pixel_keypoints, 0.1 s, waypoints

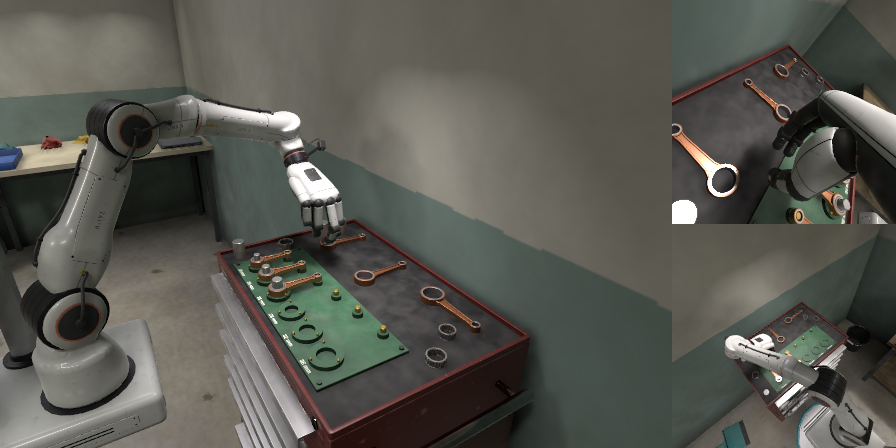R -35 26 1114, 0 91 42, 63 32 -70, 29, tips 21 41 177, 34 91 178, 9 91 178, -14 57 93, -30 56 84. Base. Camera 562, -1 -91 -41

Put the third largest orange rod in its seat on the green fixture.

R500446561495499562506510556t500500500i500500500m500501500r500500499l500499500 B500500500
